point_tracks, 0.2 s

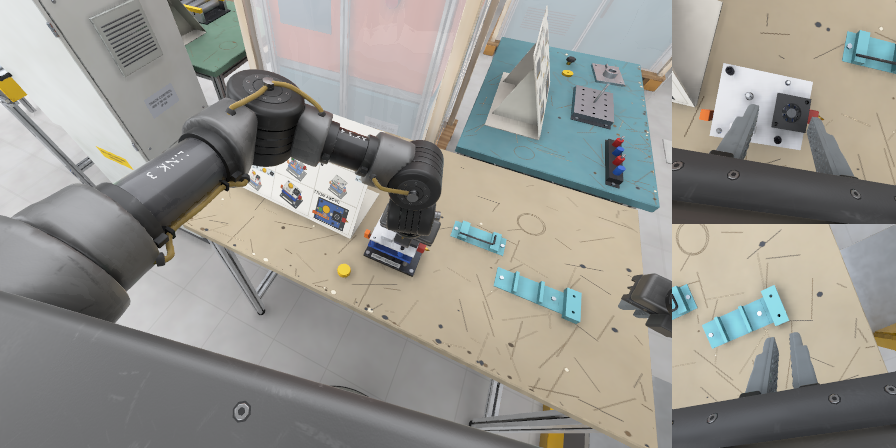R 543 153 547, 24 28 93, 79 50 -35, 14. L 170 19 704, 21 19 96, 88 38 -27, 54. Base. Head 14 55. Camera 1578, 0 -57 -82
0: (690.7, 305.6, 0.435)
1: (623.0, 301.5, 0.553)
2: (644.4, 312.7, 0.541)
10: (408.7, 221.3, 0.589)
11: (422.8, 237.3, 0.694)
12: (392.9, 225.0, 0.714)
base: (0.000, 0.000, 0.000)
head: (0.251, 0.961)

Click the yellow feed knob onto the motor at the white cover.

0: (690.4, 305.4, 0.434)
1: (622.8, 301.3, 0.552)
2: (644.2, 312.6, 0.540)
10: (379.8, 227.9, 0.587)
11: (398.9, 245.0, 0.690)
12: (370.5, 230.8, 0.712)
